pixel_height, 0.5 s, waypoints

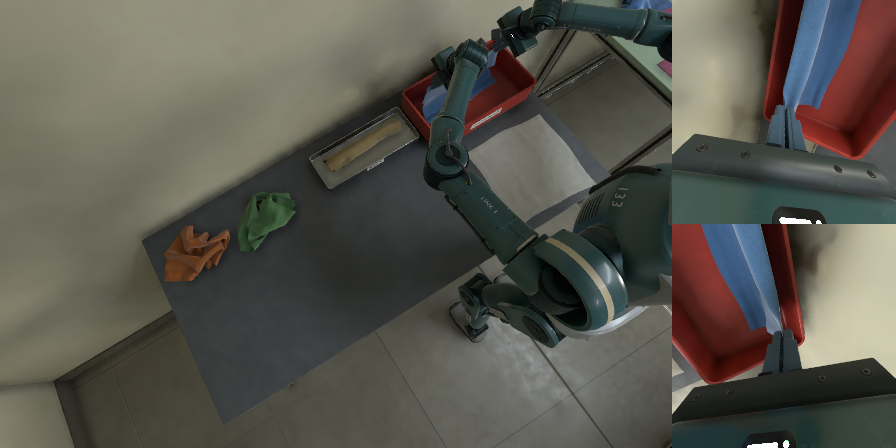R 385 981 836, -22 91 35, -47 -41 78, 2. L 204 982 726, -21 91 36, 46 41 -79, 2. Base. Camera 1133, -8 95 30, 100 9 0

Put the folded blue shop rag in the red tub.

R483049098516501510498 L426084097517500510499 B500500500
